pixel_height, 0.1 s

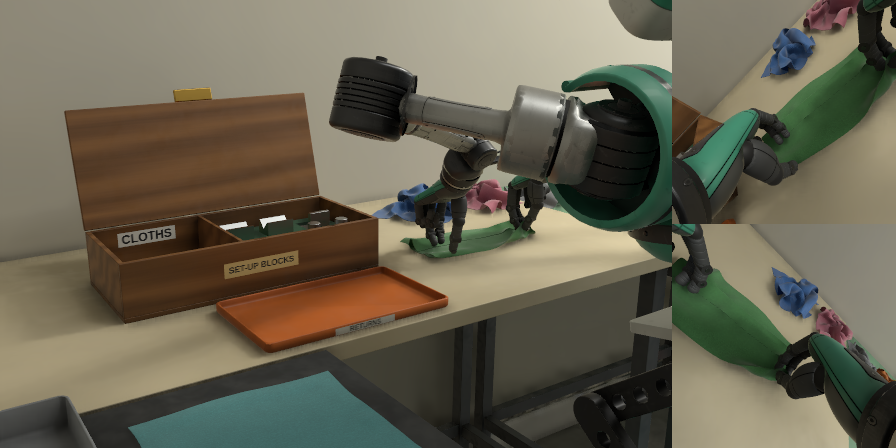R 367 409 1427, 0 100 0, -59 1 81, 0, tips 17 45 122, 24 58 125, 5 55 123, -10 43 56, -22 42 51. L 195 409 1323, 1 100 0, 40 0 -92, 37, tips 16 -23 125, 24 -76 125, 6 -73 125, -10 -40 65, -22 -40 57. Base. Camera 434, 0 27 96, 100 1 0

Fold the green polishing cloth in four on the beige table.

R525218037500500500500t502522489i497487495m500490495r500500500l501499501 L445236034500500500508t499505500i500500501m500496500r500500501l500500501 B500500500
